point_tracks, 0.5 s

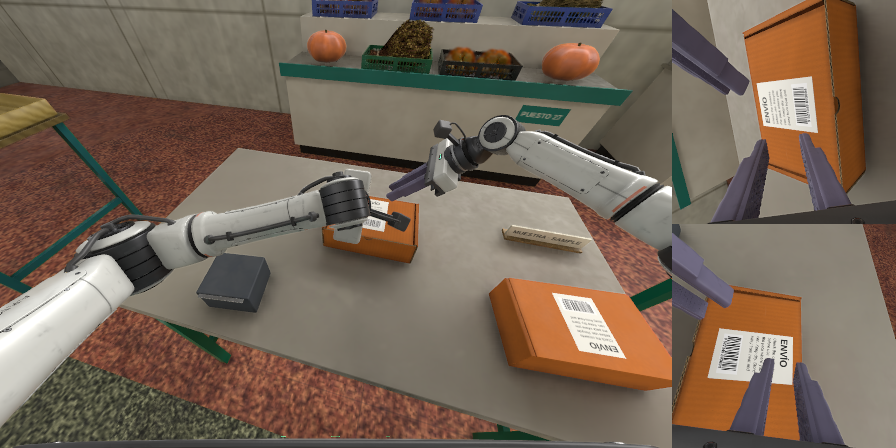R 154 -86 631, -58 29 76, 32 -77 54, 23. L 56 -36 578, 17 -3 98, -17 98 6, 36. Base. Head 0 48. Camera 553, 0 -67 -74
0: (433.1, 169.8, 0.540)
1: (391.2, 196.4, 0.619)
2: (394.3, 185.0, 0.642)
10: (353.0, 206.3, 0.460)
11: (355.7, 219.4, 0.580)
12: (359.7, 196.9, 0.577)
base: (0.000, 0.000, 0.000)
head: (0.001, 0.836)

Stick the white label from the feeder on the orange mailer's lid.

0: (489.7, 162.3, 0.473)
1: (433.6, 201.9, 0.537)
2: (437.4, 173.0, 0.592)
10: (300.5, 185.9, 0.424)
11: (313.0, 213.7, 0.546)
12: (320.4, 170.5, 0.540)
